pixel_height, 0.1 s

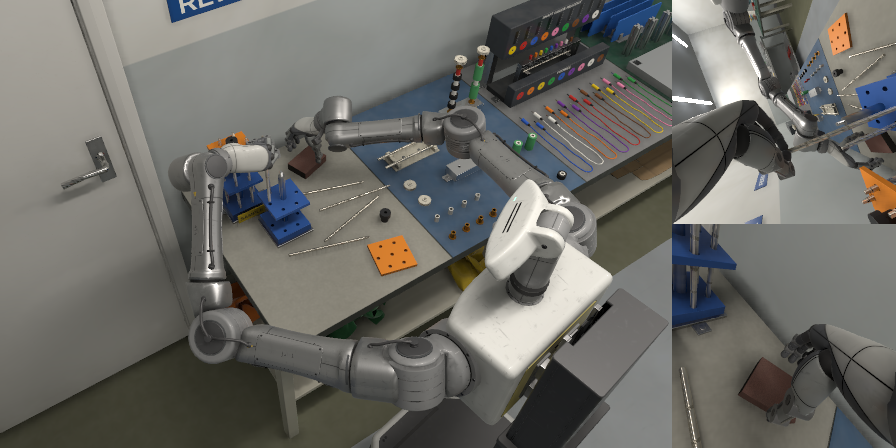R -83 1304 1320, 0 100 0, -79 0 61, 80, tips 11 3 134, 25 99 135, 7 99 136, -11 100 131. L -164 1027 1066, 12 34 93, -99 0 12, 0, tips 18 -43 123, 19 -59 124, 7 -48 68, -11 -47 60. Base. Camera 1362, 1 78 63, 100 -1 0

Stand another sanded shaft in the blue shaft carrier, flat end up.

R303152058500500500501t500499500i500500500m500500500r500500500 L262147326500500500501t500487494i502511494m500500500r500500500 B500500500
